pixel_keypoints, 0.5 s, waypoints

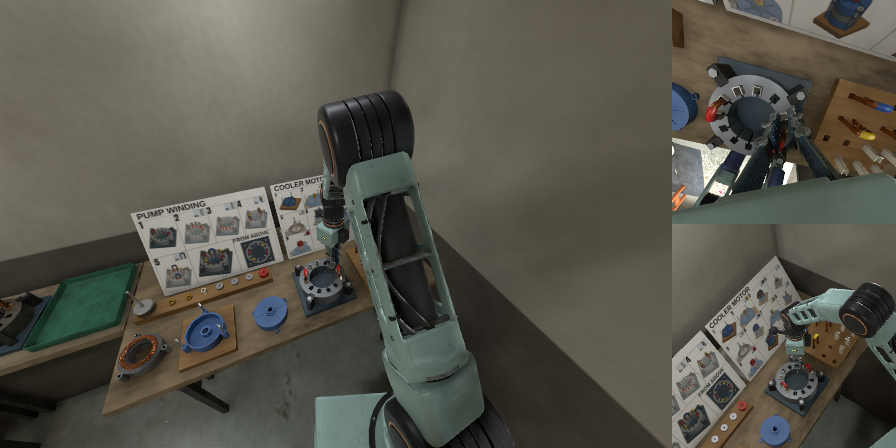R -10 130 793, -1 75 66, 62 -52 60, 13. Base. Camera 696, 0 -74 -67

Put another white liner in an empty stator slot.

R496519505492560499500549510 B500500500
